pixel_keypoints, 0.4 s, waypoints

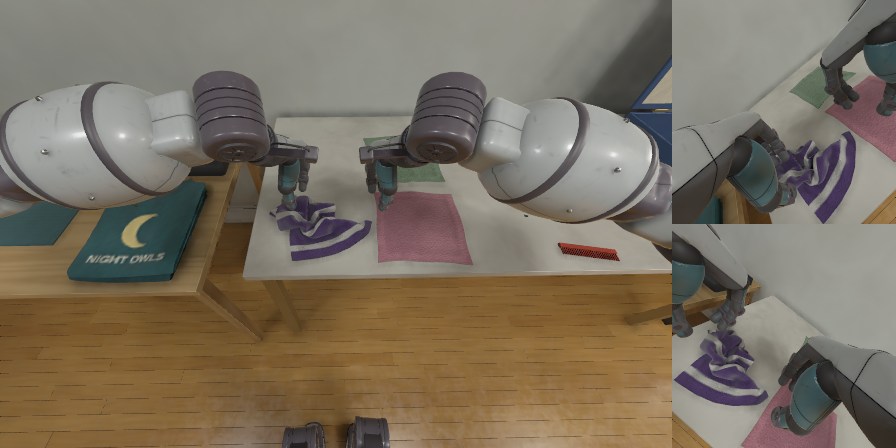R 97 -66 552, 1 66 75, -17 -74 65, 36, tips 21 30 153, 30 86 155, 6 87 154. L -90 -69 550, -1 65 76, -17 75 -64, 37, tips 21 -29 153, 30 -87 154, 6 -87 154. Base. Head 0 54. Camera 624, 0 -58 -81

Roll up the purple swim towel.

R550383500546469496539441504t500500500i500500500m500500500 L451381500455467496462439504t500500500i500501500m500501500 B499514500 E500501
